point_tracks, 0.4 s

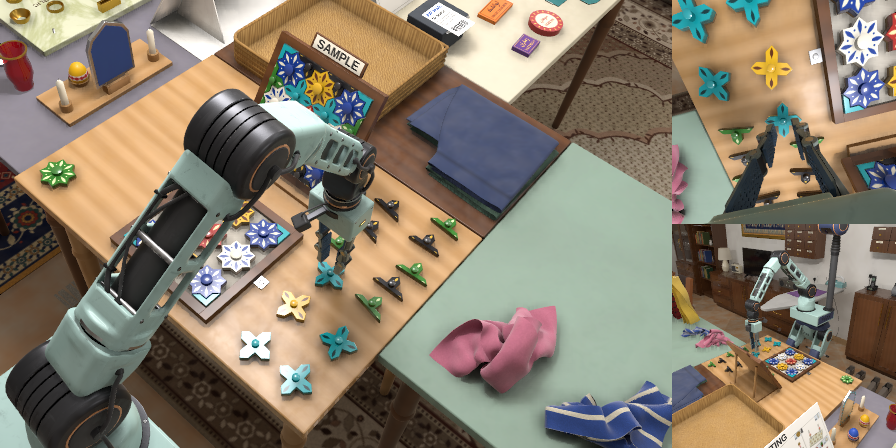R -7 62 1297, -9 59 80, -77 -56 32, 28. Base. Camera 1142, 9 -60 -80
0: (337.5, 217.8, 1.201)
1: (341.1, 263.9, 1.289)
2: (321.5, 249.2, 1.304)
base: (0.000, 0.000, 0.000)

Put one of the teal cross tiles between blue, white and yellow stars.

0: (338.1, 220.0, 1.205)
1: (341.6, 265.6, 1.293)
2: (322.2, 251.1, 1.308)
